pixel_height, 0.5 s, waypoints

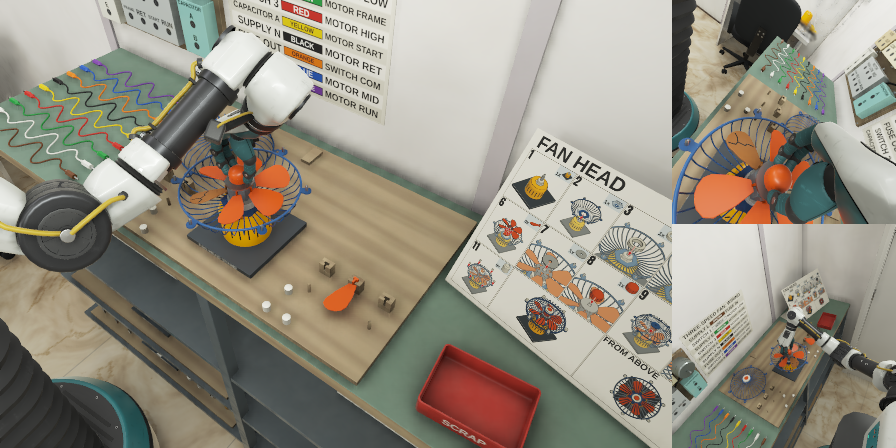R -157 565 660, 0 100 0, -74 0 67, 26, tips 14 25 124, 24 67 125, 6 67 126, -10 42 56, -22 42 51. Base. Camera 731, 1 72 69, 100 -1 0

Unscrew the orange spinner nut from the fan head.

R237170166500518500502t500498500i500502500m500502500r500500500l501499500 B500500500
